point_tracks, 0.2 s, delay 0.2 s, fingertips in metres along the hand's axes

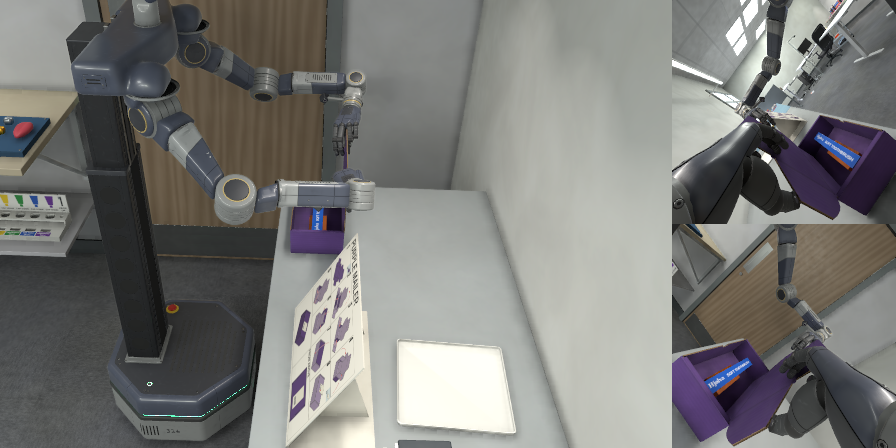R 23 -75 1757, 6 42 91, -31 -86 42, 61, tips 15 9 124, 24 85 126, 6 85 126, -10 40 66, -21 39 60. L 24 -227 1965, 5 99 15, 32 -16 93, 61, tips 15 -9 124, 24 -85 125, 7 -85 125, -10 -40 66, -22 -40 59. Base. Camera 2001, 4 -80 -60
0: (341.3, 174.9, 1.649)
1: (347.9, 208.5, 1.741)
2: (338.8, 183.9, 1.774)
3 thumb: (0.015, 0.009, 0.124)
4 index: (0.024, 0.085, 0.126)
5 middle: (0.006, 0.085, 0.126)
6 ring: (-0.010, 0.040, 0.066)
7 little: (-0.021, 0.039, 0.060)
10: (340.8, 110.4, 1.947)
11: (346.8, 149.1, 2.002)
12: (338.7, 150.4, 1.927)
13 thumb: (0.015, -0.009, 0.124)
14 index: (0.024, -0.085, 0.125)
15 middle: (0.007, -0.085, 0.125)
16 ring: (-0.010, -0.040, 0.066)
17 little: (-0.022, -0.040, 0.059)
base: (0.000, 0.000, 0.000)

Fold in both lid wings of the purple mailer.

0: (334.1, 173.4, 1.651)
1: (339.7, 207.5, 1.742)
2: (338.6, 181.5, 1.777)
5 middle: (0.006, 0.085, 0.125)
7 little: (-0.021, 0.039, 0.059)
10: (334.8, 110.5, 1.941)
11: (339.5, 149.2, 1.999)
12: (338.4, 150.2, 1.919)
17 little: (-0.021, -0.040, 0.060)
